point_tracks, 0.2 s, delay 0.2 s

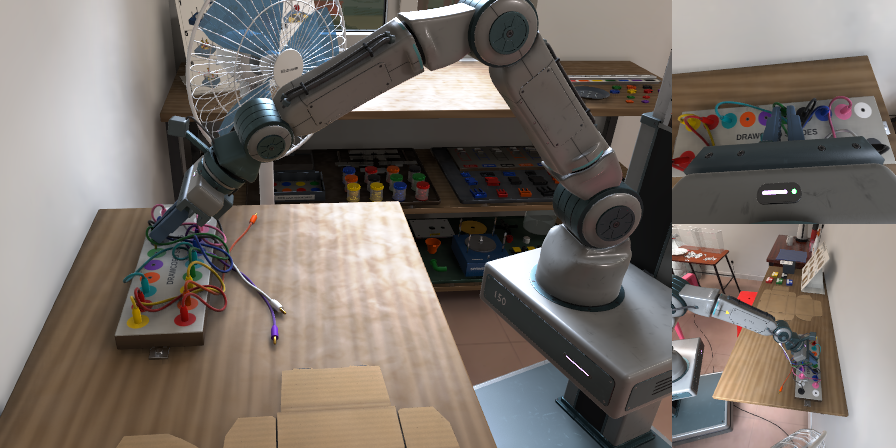R -263 10 933, -72 63 29, -10 -50 86, 8. Camera 545, 2 -87 -50
0: (213.0, 177.5, 0.898)
1: (158.1, 234.4, 0.921)
2: (160.9, 224.7, 0.945)

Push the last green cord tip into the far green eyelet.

0: (213.6, 181.1, 0.905)
1: (159.1, 236.6, 0.928)
2: (160.9, 229.9, 0.946)
